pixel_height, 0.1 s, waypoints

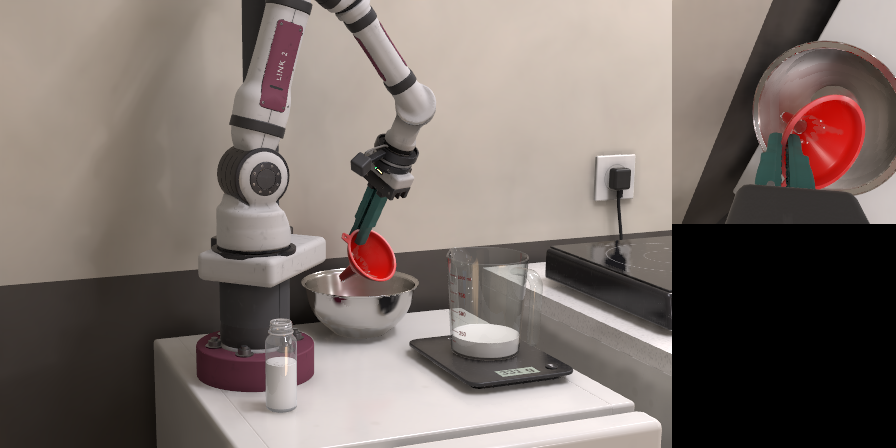R 38 363 1759, -34 88 33, 63 47 -62, 4. Camera 524, 0 19 98, 100 0 0

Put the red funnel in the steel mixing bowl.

R358242148500500500501
